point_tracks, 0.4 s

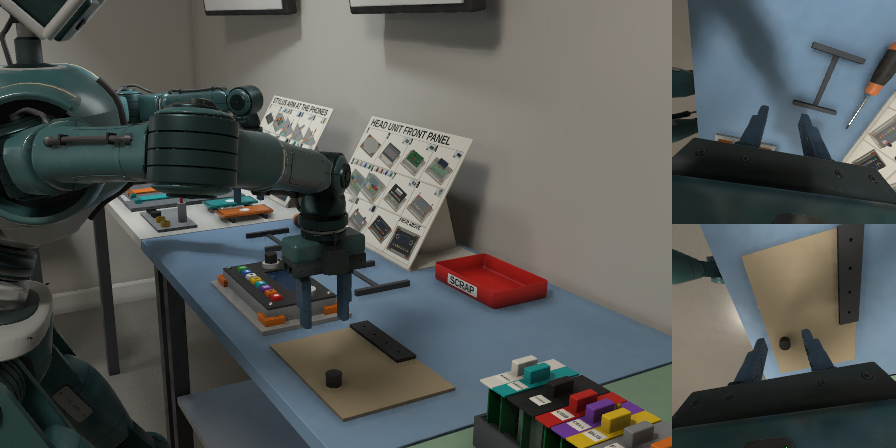R -16 132 1046, 1 96 29, 89 -14 44, 49. L -192 -62 1595, 0 96 28, 87 -14 48, 43. Base. Camera 507, 0 -96 -27
0: (322.6, 234.8, 1.012)
1: (301.9, 318.7, 1.031)
2: (344.7, 309.5, 1.061)
10: (245.9, 140.9, 1.561)
11: (261.1, 193.2, 1.610)
12: (234.7, 196.7, 1.580)
base: (0.000, 0.000, 0.000)

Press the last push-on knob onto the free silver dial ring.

0: (332.0, 265.2, 0.979)
1: (310.4, 351.4, 0.997)
2: (354.3, 341.1, 1.027)
10: (246.0, 141.0, 1.561)
11: (261.2, 193.2, 1.610)
12: (234.8, 196.8, 1.580)
